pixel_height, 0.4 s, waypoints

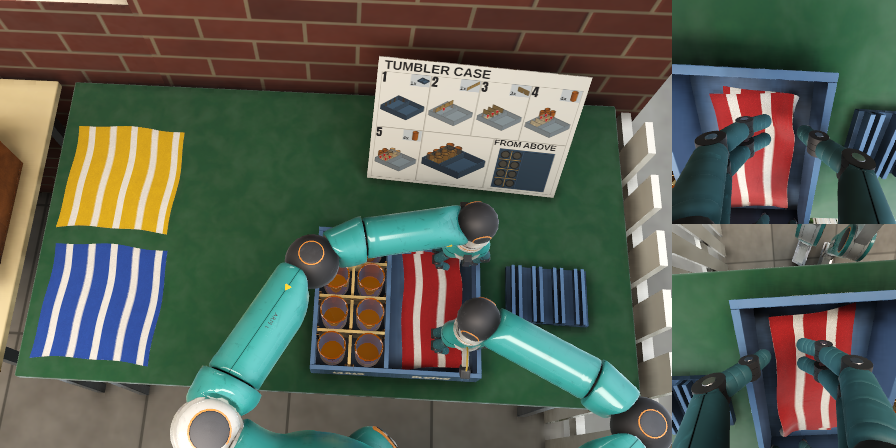R 228 1389 240, 0 100 -1, -100 0 6, 28, tips 0 -23 145, 12 22 147, -12 22 147. L 238 1389 414, 0 100 0, 100 0 -6, 28, tips 0 23 146, 12 -22 147, -12 -22 147. Base. Camera 1461, -1 94 34, 100 1 0

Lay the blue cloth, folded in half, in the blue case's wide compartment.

R441333169500500499522t500489500i500511500m500511500 L442245167500500500522t500511500i500489500m500489500 B500500500
